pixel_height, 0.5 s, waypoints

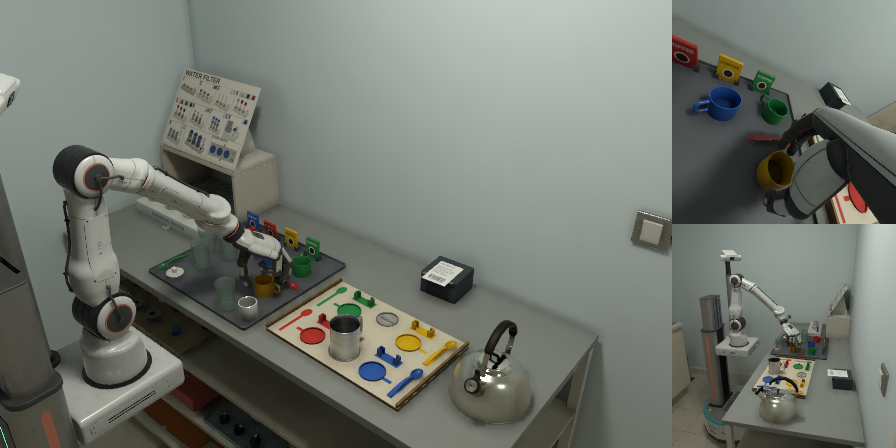R -224 1062 1595, -1 100 0, 94 1 33, 75, tips 21 18 177, 34 114 178, 9 114 178, -14 57 93, -30 55 84. Base. Camera 1113, 0 48 88, 100 1 0

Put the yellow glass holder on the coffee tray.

R263279048500500500489t500506500i500495500m500495500r500500500l500501499 B500500500
